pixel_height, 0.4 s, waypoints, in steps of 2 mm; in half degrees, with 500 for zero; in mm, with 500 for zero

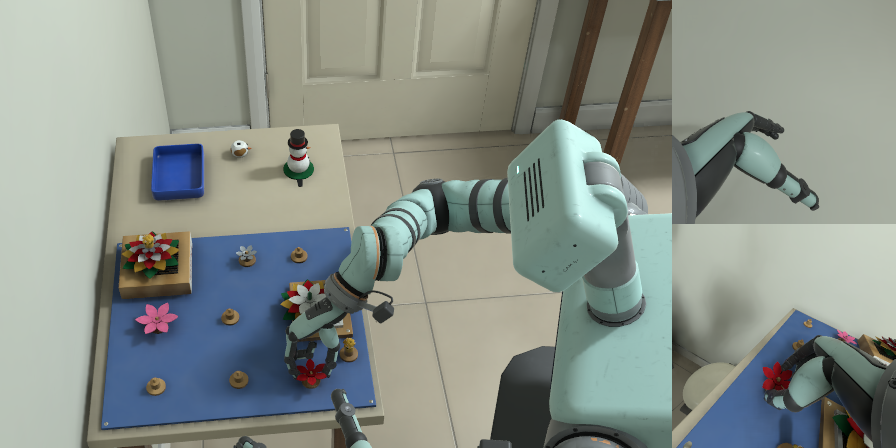R -27 1089 719, 2 91 -42, -100 -2 -9, 17, tips 13 19 104, 12 59 105, 5 37 60. L -29 669 389, -58 -14 80, 78 18 60, 81, tips 13 10 103, 18 -89 104, 3 -90 105. Camera 1917, 1 73 68, 100 -1 0

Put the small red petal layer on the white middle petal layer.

R310367418500500500485t500503500i501497500m500500498 L294423624500500500500m500500500
